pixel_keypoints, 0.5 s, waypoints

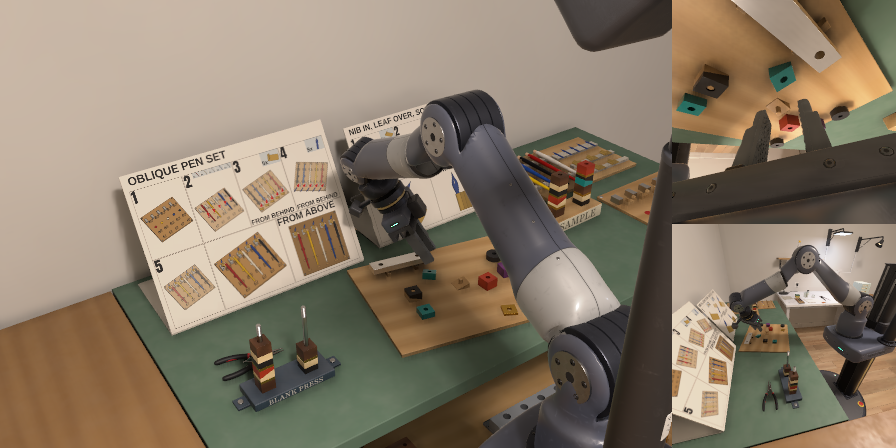R 176 53 1442, 56 75 34, 18 -52 84, 31. Base. Camera 876, -4 -85 -52

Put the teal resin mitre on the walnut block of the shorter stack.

R560468503592548504593526504 B500500500
